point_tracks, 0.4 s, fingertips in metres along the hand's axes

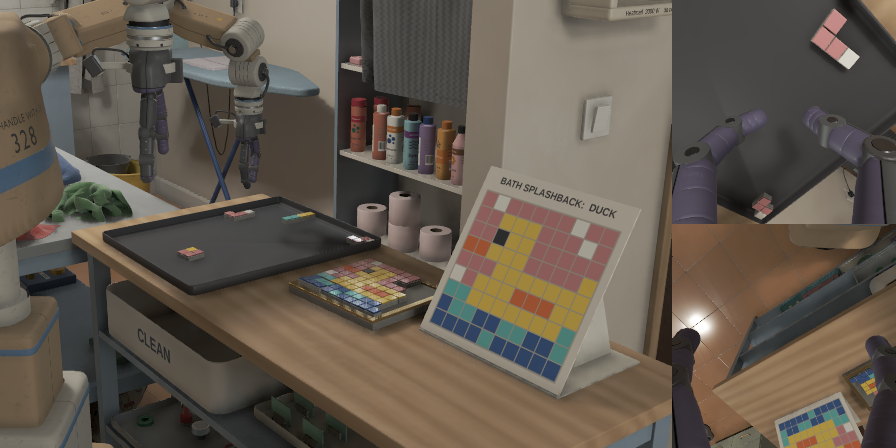R -243 -90 1304, -1 95 31, -3 -31 95, 126, tips 0 -74 146, 0 74 147. L -186 -97 2096, -1 95 32, 19 -31 93, 28, tips 0 23 146, 0 -21 147. Base. Camera 688, 1 -95 -32
0: (150.4, 67.4, 1.266)
1: (146.0, 170.7, 1.235)
2: (162.0, 143.6, 1.373)
3 thumb: (0.000, -0.074, 0.146)
4 index: (0.000, 0.074, 0.147)
10: (248.2, 123.7, 2.058)
11: (252.0, 175.2, 2.119)
12: (246.0, 181.0, 2.074)
13 thumb: (0.000, 0.023, 0.146)
14 index: (0.000, -0.021, 0.147)
base: (0.000, 0.000, 0.000)

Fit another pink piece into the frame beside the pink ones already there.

0: (151.0, 67.8, 1.266)
1: (146.4, 171.2, 1.235)
2: (162.4, 143.9, 1.373)
10: (247.2, 123.0, 2.066)
11: (252.6, 174.5, 2.125)
12: (243.3, 180.0, 2.082)
13 thumb: (0.000, 0.024, 0.146)
14 index: (0.000, -0.022, 0.147)
